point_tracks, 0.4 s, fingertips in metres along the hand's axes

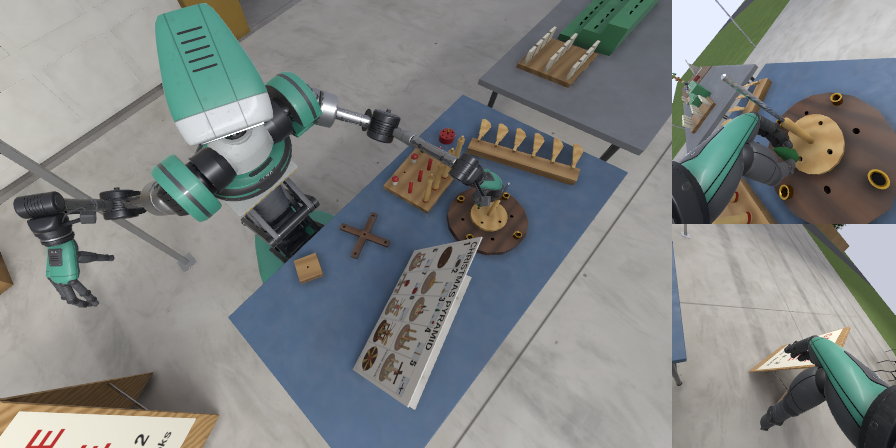R -597 141 778, 13 46 88, -4 89 -46, 96, tips 15 -12 123, 21 106 124, 4 106 125, -13 107 122, -28 104 102. L 472 -77 988, 13 46 88, -96 28 -1, 14, tips 15 -32 124, 23 -61 125, 7 -60 126, -10 -43 56, -22 -42 51. Base. Camera 1744, -13 -46 -88
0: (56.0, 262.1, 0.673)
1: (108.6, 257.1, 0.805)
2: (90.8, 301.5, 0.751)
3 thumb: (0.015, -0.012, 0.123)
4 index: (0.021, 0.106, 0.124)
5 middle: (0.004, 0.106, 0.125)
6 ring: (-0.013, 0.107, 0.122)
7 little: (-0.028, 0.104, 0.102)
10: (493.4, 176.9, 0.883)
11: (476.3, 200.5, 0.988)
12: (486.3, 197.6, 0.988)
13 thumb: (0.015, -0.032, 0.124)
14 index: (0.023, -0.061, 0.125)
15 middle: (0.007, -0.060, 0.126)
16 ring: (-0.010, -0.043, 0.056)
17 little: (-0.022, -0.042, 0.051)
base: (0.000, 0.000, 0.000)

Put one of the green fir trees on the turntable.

0: (56.0, 262.0, 0.673)
1: (108.6, 257.0, 0.805)
2: (90.8, 301.4, 0.751)
10: (493.0, 178.3, 0.885)
11: (478.0, 201.1, 0.990)
12: (484.0, 199.3, 0.990)
13 thumb: (0.015, -0.038, 0.122)
14 index: (0.023, -0.058, 0.124)
15 middle: (0.007, -0.056, 0.124)
16 ring: (-0.010, -0.043, 0.055)
17 little: (-0.021, -0.042, 0.051)
